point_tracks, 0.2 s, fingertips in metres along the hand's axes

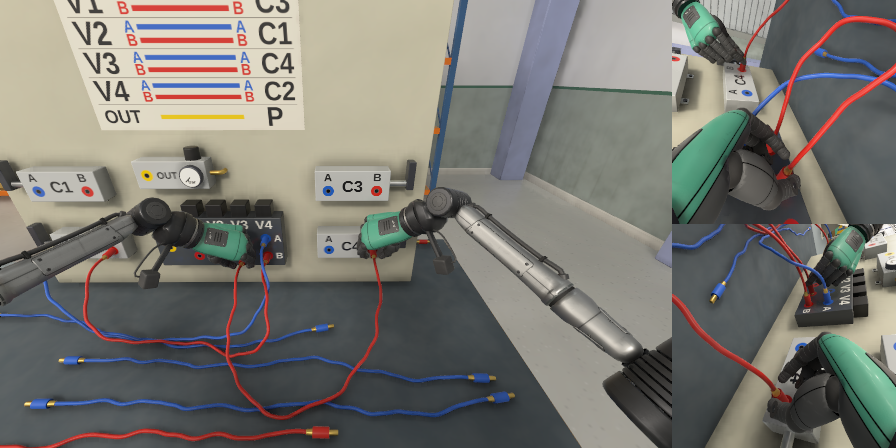R 87 70 644, 0 47 88, -100 1 -1, 11, tips 15 29 124, 15 65 126, 6 44 74, -10 40 66, -22 39 59. L -217 93 647, 0 47 88, -100 0 0, 11, tips 15 -28 124, 15 -65 125, 6 -44 74, -10 -40 66, -21 -39 60. Base. Head 0 22. Camera 501, 0 -89 -46
0: (380.8, 230.5, 0.538)
1: (379.9, 253.9, 0.644)
2: (366.4, 254.0, 0.644)
3 thumb: (0.015, 0.029, 0.124)
4 index: (0.015, 0.065, 0.126)
5 middle: (0.006, 0.044, 0.074)
6 ring: (-0.010, 0.040, 0.066)
7 little: (-0.022, 0.039, 0.059)
10: (221.4, 242.2, 0.541)
11: (233.1, 263.9, 0.647)
12: (246.6, 263.8, 0.647)
13 thumb: (0.015, -0.028, 0.124)
14 index: (0.015, -0.065, 0.125)
15 middle: (0.006, -0.044, 0.074)
16 ring: (-0.010, -0.040, 0.066)
17 little: (-0.021, -0.039, 0.060)
base: (0.000, 0.000, 0.000)
head: (0.002, 0.383)

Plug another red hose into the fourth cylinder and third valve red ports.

0: (380.7, 230.6, 0.538)
1: (379.8, 253.9, 0.644)
2: (366.4, 254.0, 0.644)
7 little: (-0.021, 0.039, 0.059)
10: (220.3, 243.1, 0.540)
11: (232.2, 264.7, 0.646)
12: (245.8, 264.6, 0.646)
13 thumb: (0.015, -0.028, 0.125)
14 index: (0.015, -0.064, 0.125)
